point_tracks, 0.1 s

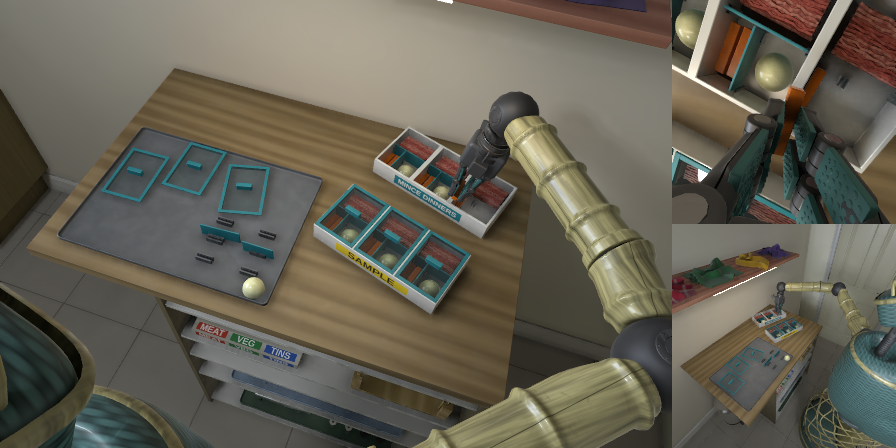R 277 -82 1125, -21 50 84, 86 51 -9, 12. Base. Camera 954, 5 -58 -82
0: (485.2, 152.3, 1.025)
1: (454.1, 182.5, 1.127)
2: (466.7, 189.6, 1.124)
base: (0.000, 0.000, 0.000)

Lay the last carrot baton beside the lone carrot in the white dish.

0: (495.8, 157.9, 1.034)
1: (465.2, 185.8, 1.139)
2: (475.9, 193.5, 1.134)
